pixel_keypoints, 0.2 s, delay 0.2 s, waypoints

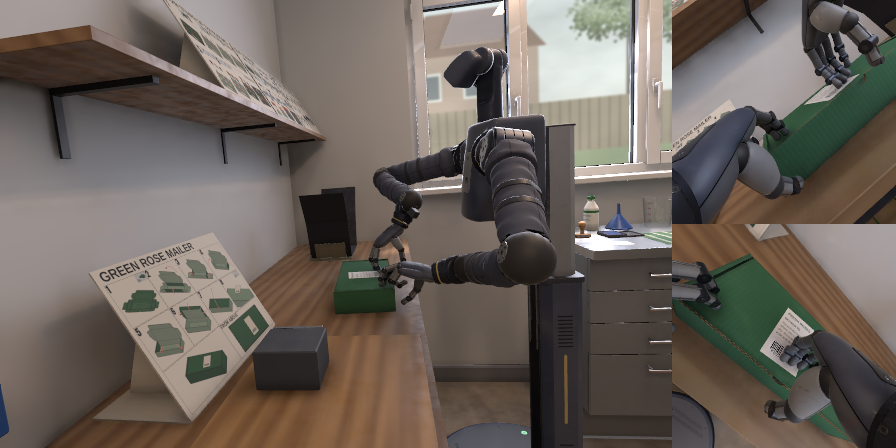R 176 138 1275, 19 97 13, -98 20 -2, 59, tips 15 9 124, 21 82 125, 4 84 125, -12 85 122, -27 87 109. L 166 191 1123, -52 76 39, 73 63 -26, 61, tips 15 -9 124, 23 -85 126, 6 -86 125, -10 -41 66, -22 -39 59. Base. Camera 393, -8 -99 -13

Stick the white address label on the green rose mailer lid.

R531511492551561493524570492t499500499i500504500m499501500l500500500 L582555500567613501547587499t500500500i500502499m500503500r500500500l501500500 B500500500
